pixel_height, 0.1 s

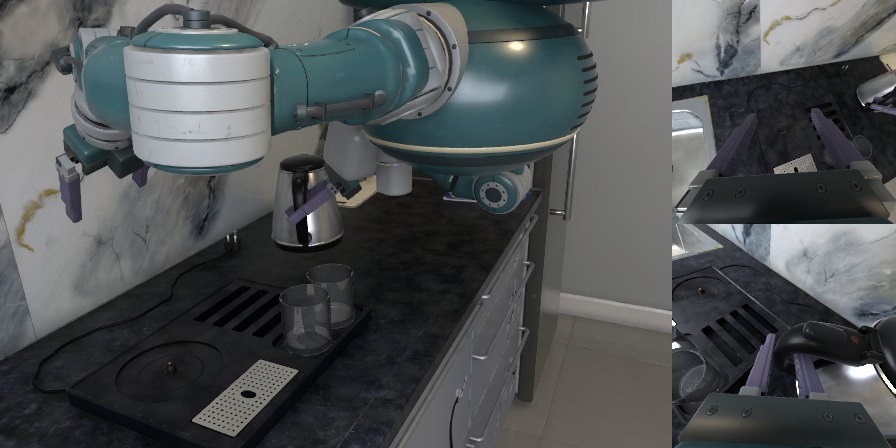R -99 357 1022, -81 58 -9, -16 -8 98, 25. L -290 195 670, -37 71 60, 67 -24 70, 80. Camera 515, -2 35 94, 100 5 0

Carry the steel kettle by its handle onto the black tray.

R281220159504481500475 L107192320
